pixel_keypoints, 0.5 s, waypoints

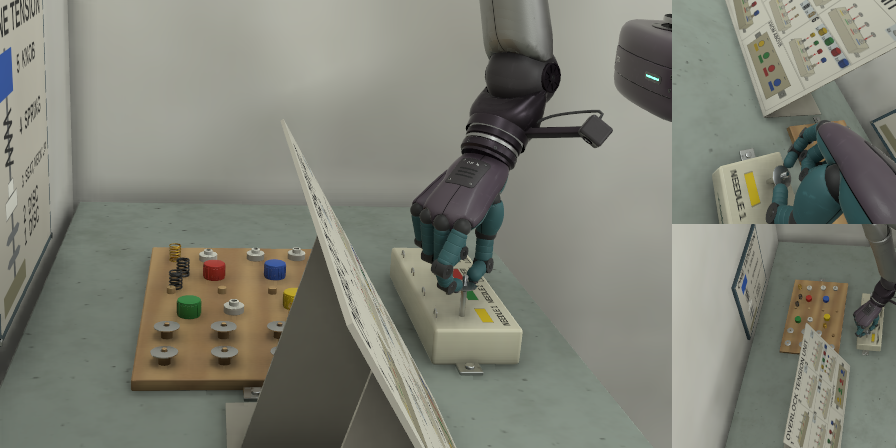R 129 67 1017, -5 95 31, -62 21 -76, 11, tips 18 28 107, 18 64 108, 6 45 63, -10 43 56, -22 42 51. Base. Camera 423, 5 -95 -30

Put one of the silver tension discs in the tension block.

R634435501629598497619606505t500504498i500495498m500500500r500500500l501499501 B500500500
